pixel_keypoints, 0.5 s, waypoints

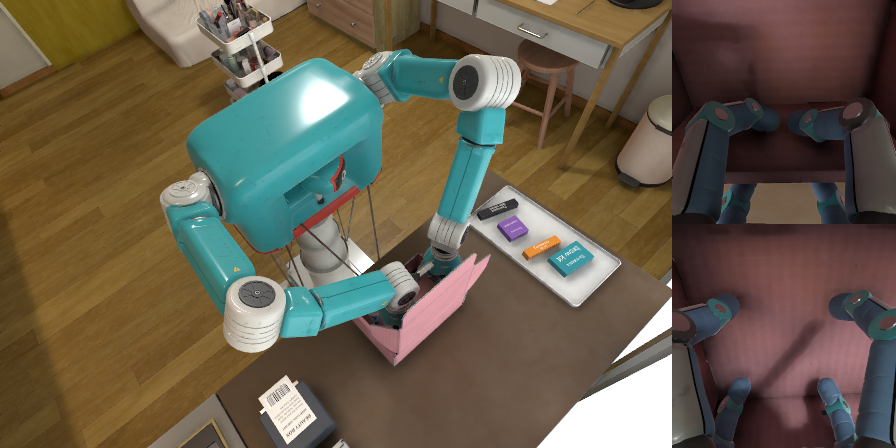R 147 236 968, 13 55 83, 98 3 -18, 83, tips 0 -48 123, 48 0 123, 0 48 123, -48 0 123. L 259 135 1012, 11 58 81, -98 -5 17, 12, tips 0 13 116, 14 0 118, 0 -13 118, -12 0 118. Base. Camera 1739, -14 -55 -82

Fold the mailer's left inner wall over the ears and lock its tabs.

R559616500539642499579647501t500500500i500500500m500499500r500500500 L605542500586576504616580496t500520507i523500506m500477506r476500506 B500500500
